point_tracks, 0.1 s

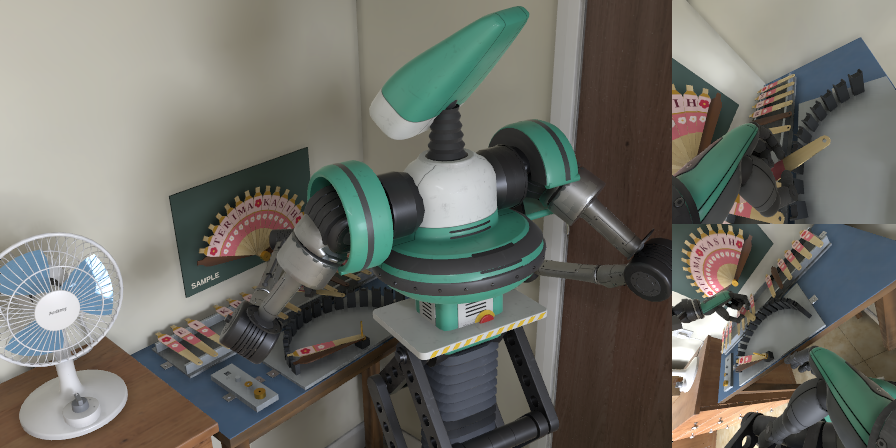R 229 196 1705, -77 49 -40, -36 18 91, 96, tips 15 -12 123, 21 106 124, 4 106 125, -13 107 122, -28 104 102. L -52 171 1861, 6 91 42, -32 41 -85, 9, tips 18 -29 107, 18 -62 109, 7 -44 68, -10 -41 61, -22 -40 55. Base. Camera 1015, -6 -91 -42
0: (471.8, 281.1, 1.753)
1: (448.1, 306.7, 1.652)
2: (423.3, 310.5, 1.758)
3: (0.015, -0.012, 0.123)
4: (0.021, 0.106, 0.124)
5: (0.004, 0.106, 0.125)
6: (-0.013, 0.107, 0.122)
7: (-0.028, 0.104, 0.102)
10: (310.2, 248.4, 1.811)
11: (312.0, 294.2, 1.848)
12: (316.0, 288.5, 1.873)
13: (0.018, -0.029, 0.107)
14: (0.018, -0.062, 0.109)
15: (0.007, -0.044, 0.068)
16: (-0.010, -0.041, 0.061)
17: (-0.022, -0.040, 0.055)
base: (0.000, 0.000, 0.000)

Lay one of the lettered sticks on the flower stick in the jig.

0: (471.8, 281.0, 1.753)
1: (448.1, 306.7, 1.652)
2: (423.3, 310.5, 1.758)
10: (314.8, 256.1, 1.774)
11: (318.2, 301.9, 1.814)
12: (319.7, 297.7, 1.832)
13: (0.018, -0.032, 0.105)
14: (0.018, -0.057, 0.107)
16: (-0.010, -0.040, 0.061)
17: (-0.021, -0.040, 0.055)
